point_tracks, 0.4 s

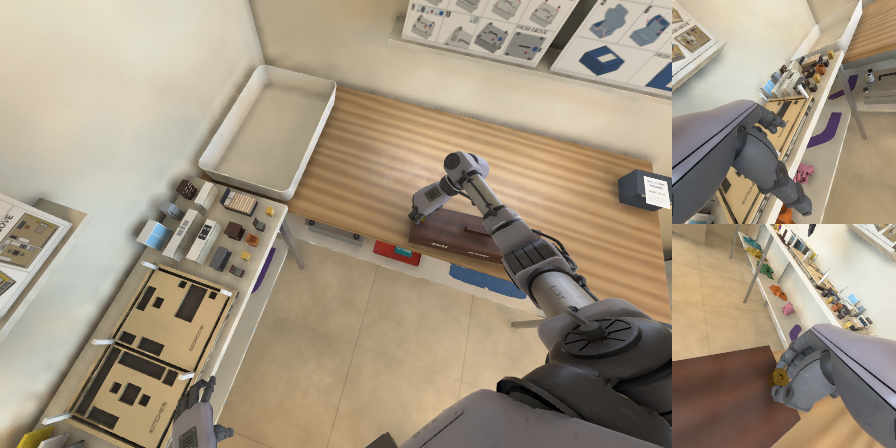R 286 -23 918, 1 38 92, -90 40 -15, 18, tips 14 30 124, 22 65 125, 5 61 124, -11 40 60, -27 38 55. L -265 412 620, -6 28 96, 51 83 -21, 96, tips 15 12 123, 26 -105 124, 5 -106 125, -16 -106 122, -40 -102 103. Base. Head -31 68. Camera 1731, 0 -38 -92
0: (432.1, 199.5, 0.808)
1: (425.8, 213.9, 0.921)
2: (415.9, 218.4, 0.916)
3: (0.014, 0.030, 0.124)
4: (0.022, 0.065, 0.125)
5: (0.005, 0.061, 0.124)
6: (-0.011, 0.040, 0.060)
7: (-0.027, 0.038, 0.055)
10: (194.5, 429.8, 0.505)
11: (228.4, 432.0, 0.608)
12: (206.4, 381.9, 0.632)
13: (0.015, 0.012, 0.123)
14: (0.026, -0.105, 0.124)
15: (0.005, -0.106, 0.125)
16: (-0.016, -0.106, 0.122)
17: (-0.040, -0.102, 0.103)
base: (0.000, 0.000, 0.000)
head: (-0.548, 1.179)

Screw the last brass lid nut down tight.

0: (432.9, 200.1, 0.807)
1: (424.5, 218.1, 0.916)
2: (417.9, 215.3, 0.920)
3: (0.018, 0.049, 0.118)
4: (0.021, 0.054, 0.122)
5: (0.005, 0.054, 0.122)
6: (-0.011, 0.041, 0.057)
7: (-0.027, 0.039, 0.052)
10: (194.5, 429.9, 0.505)
11: (228.3, 432.2, 0.608)
12: (206.3, 382.1, 0.632)
head: (-0.545, 1.179)
